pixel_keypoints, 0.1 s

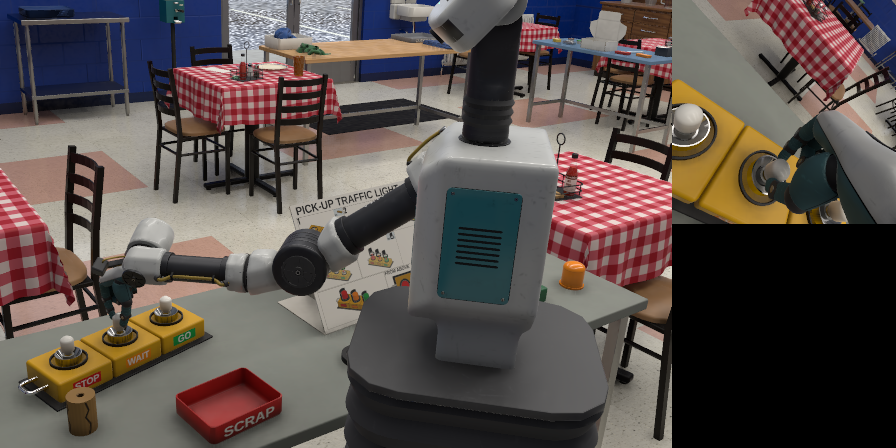R -444 189 1523, -5 93 37, -76 -27 59, 13, tips 17 27 124, 15 66 126, 7 45 70, -10 42 62, -21 41 56. Base. Camera 854, 4 -93 -37

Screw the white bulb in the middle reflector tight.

R279557500289642499277632501t492498500i506502500m500500499r500500500l500500500 B500500500
